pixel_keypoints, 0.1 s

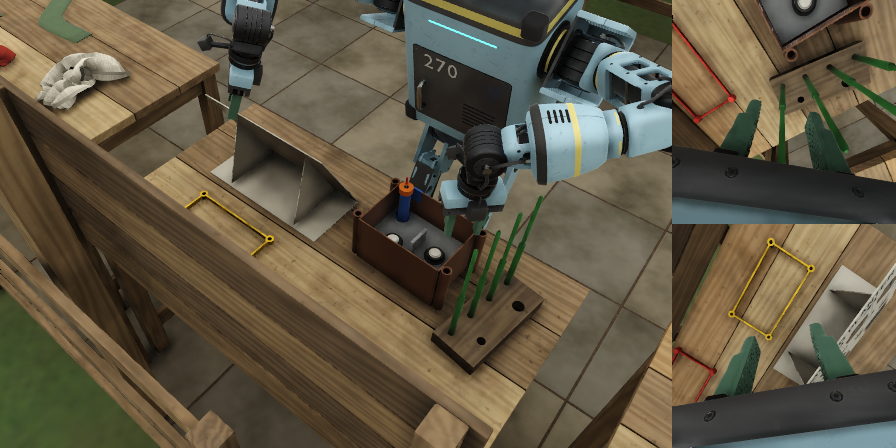R -235 -271 1288, -31 63 71, -8 -77 64, 53. L 249 10 1109, 0 63 78, 99 -8 7, 47. Base. Camera 1195, 0 -65 -76

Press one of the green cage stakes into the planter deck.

R407256500396336500397306500 L649454456653520455618520460 B500500500
